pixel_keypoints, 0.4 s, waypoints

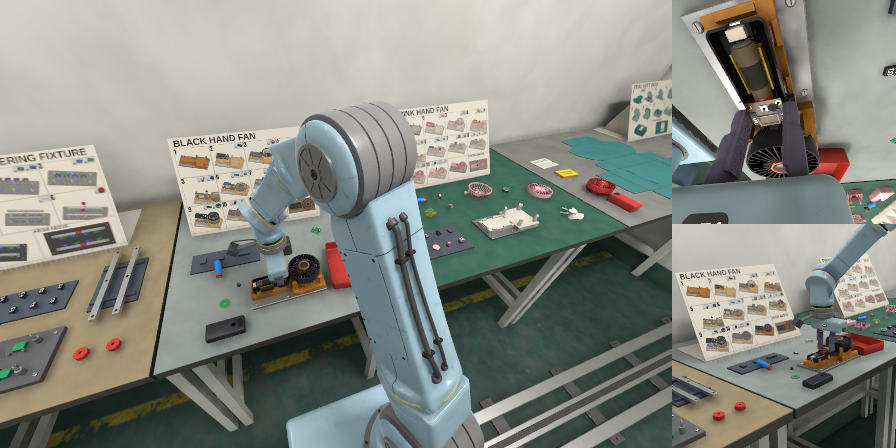R -150 117 669, 0 75 66, -31 -63 72, 31. Base. Camera 584, 0 -75 -66

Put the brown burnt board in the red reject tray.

R435488444445554454442535448 B500500500
